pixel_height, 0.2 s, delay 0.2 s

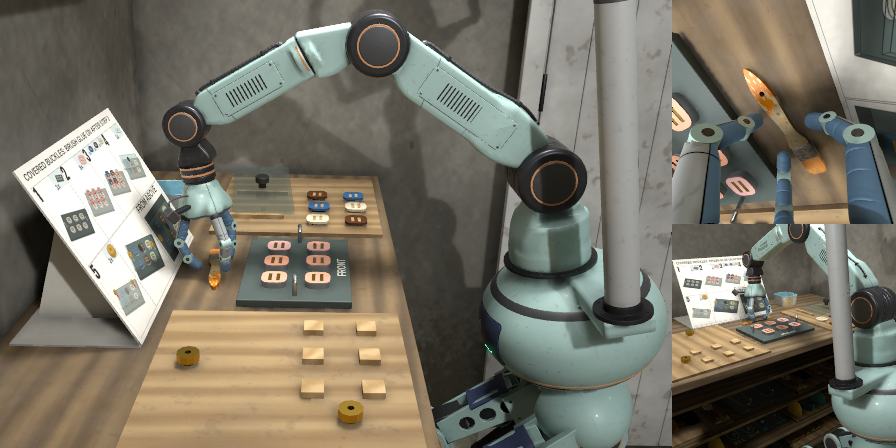R -203 516 1157, 17 98 -5, -53 14 84, 54, tips 0 -35 147, 31 18 147, -30 17 146. Base. Camera 539, 1 36 93, 100 -3 0

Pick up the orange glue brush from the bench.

R216255029501501500501t500500500i500500500m499500501
